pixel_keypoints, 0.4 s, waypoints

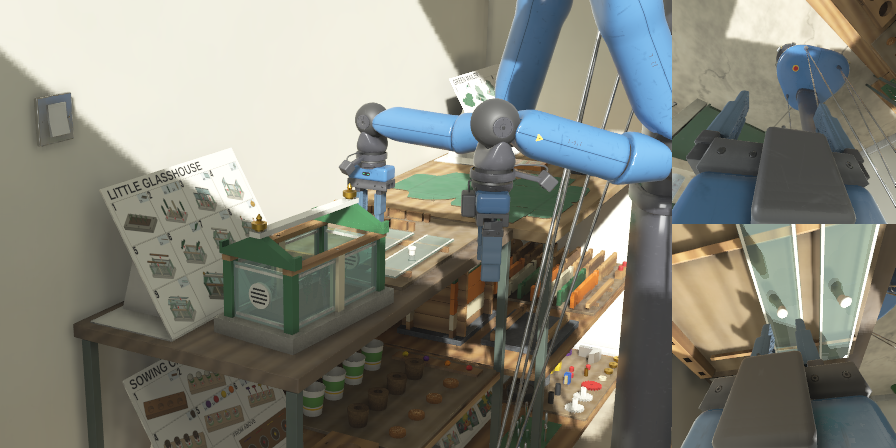R 77 -12 2352, -1 96 27, 88 14 -46, 32. L 240 61 1664, -1 96 28, 7 -28 96, 94. Base. Camera 734, 1 -96 -28

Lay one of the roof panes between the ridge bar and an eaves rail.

R534446508523521508544526508 L654447500 B500500500
